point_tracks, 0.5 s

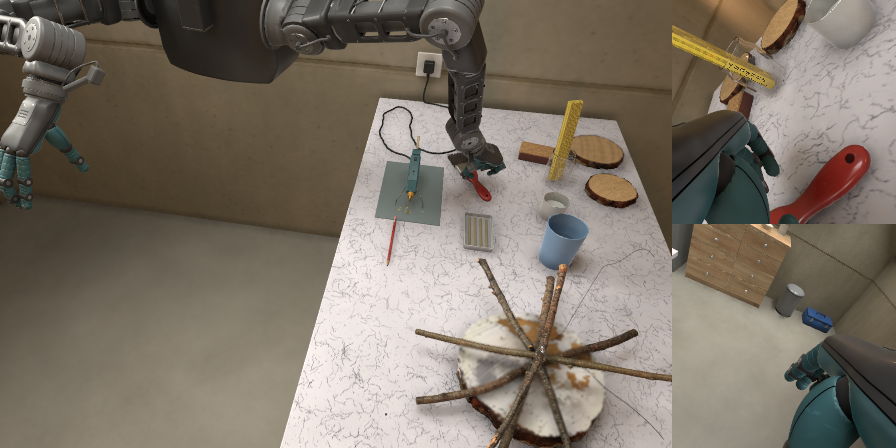R -475 -69 840, 5 78 62, -47 57 -67, 96, tips 15 -12 123, 21 106 124, 4 106 125, -13 107 122. L 400 -132 1391, -8 49 87, -97 16 -18, 24, tips 17 -20 106, 16 -74 108, 6 -43 75, -10 -40 66. Base. Camera 870, 0 -74 -67
0: (21.6, 117.4, 0.765)
1: (81.3, 165.4, 0.879)
2: (22.6, 200.9, 0.801)
3: (0.015, -0.012, 0.123)
4: (0.021, 0.106, 0.124)
5: (0.004, 0.106, 0.125)
6: (-0.013, 0.107, 0.122)
10: (493.5, 149.1, 1.287)
11: (471.0, 176.7, 1.387)
12: (485.5, 174.5, 1.395)
13: (0.017, -0.020, 0.106)
14: (0.016, -0.074, 0.108)
15: (0.006, -0.043, 0.075)
16: (-0.010, -0.040, 0.066)
base: (0.000, 0.000, 0.000)

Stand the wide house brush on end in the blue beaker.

0: (21.5, 117.4, 0.765)
1: (81.2, 165.4, 0.879)
2: (22.5, 200.9, 0.801)
10: (491.4, 151.9, 1.293)
11: (469.1, 179.3, 1.393)
12: (483.6, 177.0, 1.401)
15: (0.006, -0.044, 0.075)
